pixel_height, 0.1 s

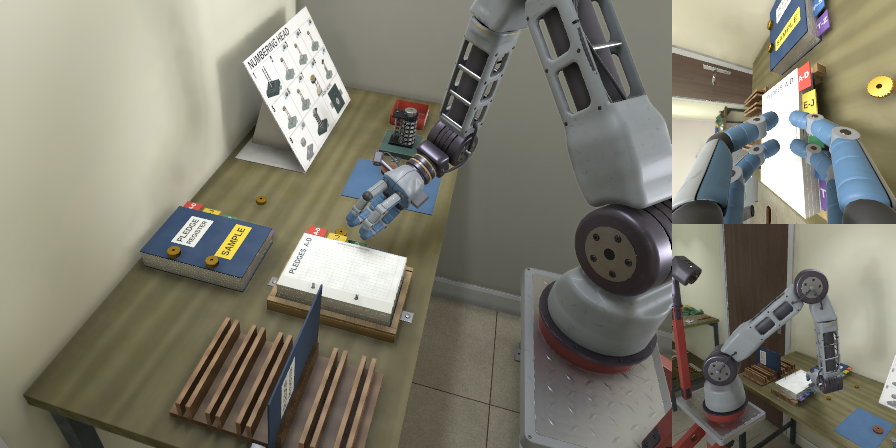R 77 648 764, -72 47 -52, 17 83 53, 11, tips 18 -13 145, 18 14 146, -18 15 145, -18 -13 145. Base. Camera 747, 3 65 76, 100 -5 0

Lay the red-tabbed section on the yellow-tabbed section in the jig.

R359214124504493503501t500500500i500501500m500500500r500499500 B500500500
